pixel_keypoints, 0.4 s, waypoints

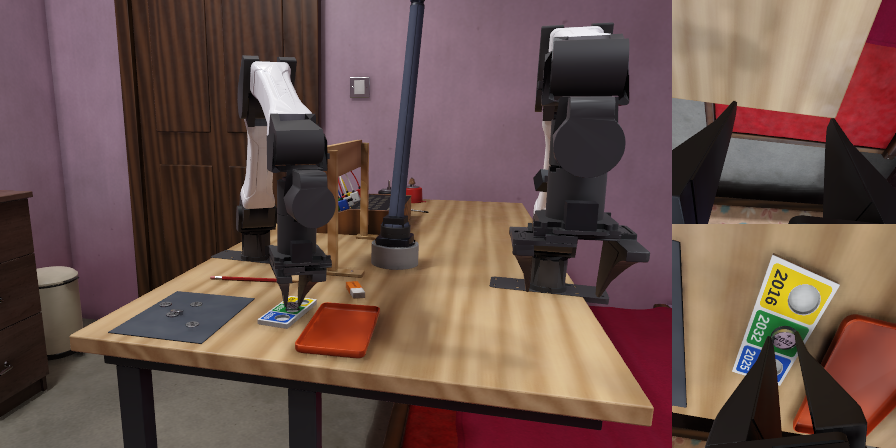R -69 119 805, -2 98 19, 97 -3 23, 19. L 270 72 607, 2 98 20, 96 4 -28, 75. Camera 304, 0 -98 -20

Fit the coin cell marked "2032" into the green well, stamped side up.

R455502499445615497467612498
